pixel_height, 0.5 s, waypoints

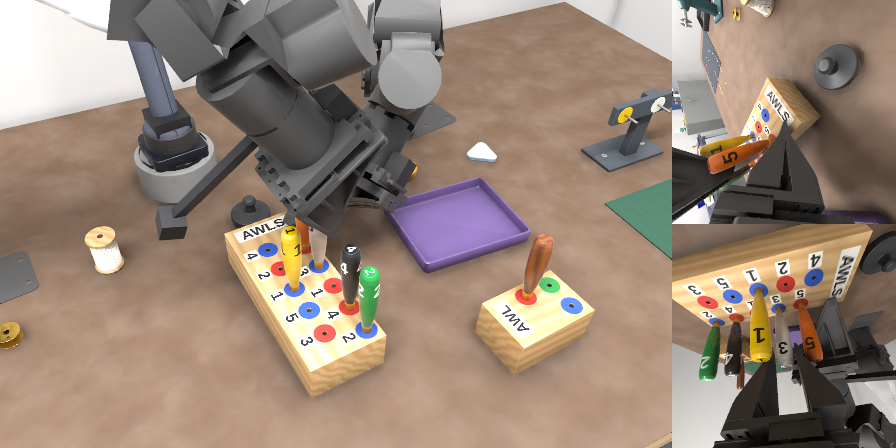R -12 394 425, 49 82 30, -50 -2 87, 27. L -47 450 492, -49 68 -54, 40 73 56, 0. Camera 504, 0 69 73, 100 0 0

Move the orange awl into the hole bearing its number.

R320183150500500500498 L292214055
